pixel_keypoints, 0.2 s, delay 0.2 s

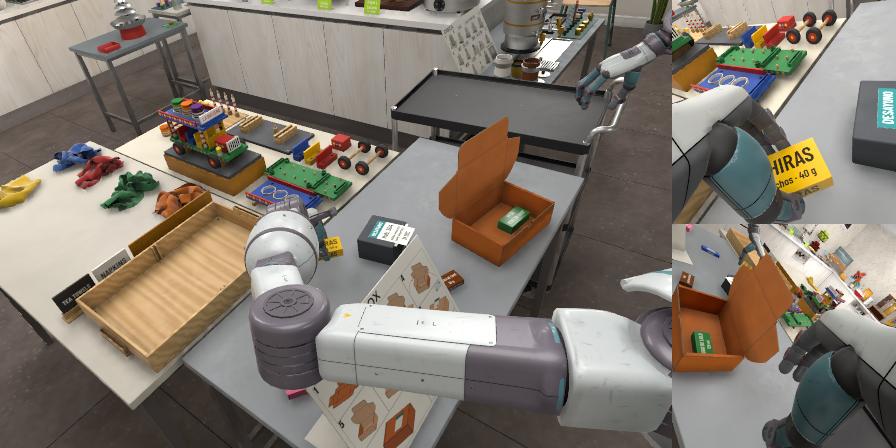R 740 -340 1298, -8 67 74, -100 -4 -7, 62, tips 21 17 153, 30 99 154, 6 99 154. L -36 61 1295, 35 70 63, 20 60 -77, 52, tips 21 -20 153, 30 -92 155, 6 -93 155. Base. Camera 959, -11 -76 -64

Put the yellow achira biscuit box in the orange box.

R783259499773320499748317500t500500500i500500500m500500500 L492468464510524471505506463t500491499i500507499m500503499 B500500500
